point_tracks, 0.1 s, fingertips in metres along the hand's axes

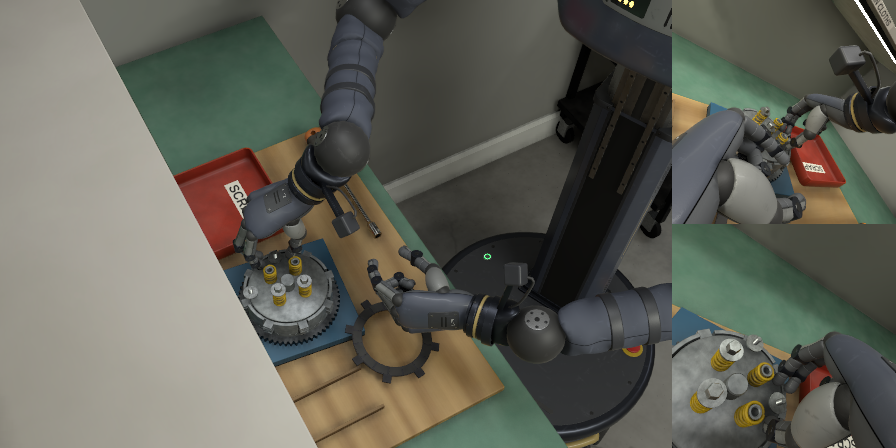R -90 46 1223, 0 57 82, -97 19 -13, 30, tips 15 24 124, 24 69 125, 6 70 125, -10 40 66, -22 39 60. L 76 50 1155, -43 -60 67, 90 -36 25, 18, tips 15 -23 124, 15 -70 125, 7 -43 74, -10 -40 66, -21 -39 59. Base. Camera 1117, 0 -57 -82
0: (268.2, 206.0, 1.125)
1: (290.4, 251.0, 1.226)
2: (256.8, 257.5, 1.220)
3 thumb: (0.015, 0.024, 0.124)
4 index: (0.024, 0.069, 0.125)
5 middle: (0.006, 0.070, 0.125)
6 ring: (-0.010, 0.040, 0.066)
7 little: (-0.022, 0.039, 0.060)
10: (433.9, 318.1, 1.074)
11: (402.0, 254.1, 1.159)
12: (377.5, 264.5, 1.150)
13 thumb: (0.015, -0.023, 0.124)
14 index: (0.015, -0.070, 0.125)
15 middle: (0.007, -0.043, 0.074)
16 ring: (-0.010, -0.040, 0.066)
17 little: (-0.021, -0.039, 0.059)
base: (0.000, 0.000, 0.000)

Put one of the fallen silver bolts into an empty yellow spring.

0: (268.2, 206.7, 1.126)
1: (288.4, 251.9, 1.227)
2: (258.6, 257.7, 1.221)
3 thumb: (0.015, 0.029, 0.124)
4 index: (0.024, 0.065, 0.125)
5 middle: (0.006, 0.066, 0.125)
10: (433.5, 318.3, 1.074)
11: (401.6, 254.4, 1.160)
12: (377.3, 264.7, 1.150)
14 index: (0.015, -0.071, 0.125)
15 middle: (0.006, -0.044, 0.073)
16 ring: (-0.010, -0.040, 0.065)
17 little: (-0.022, -0.039, 0.059)
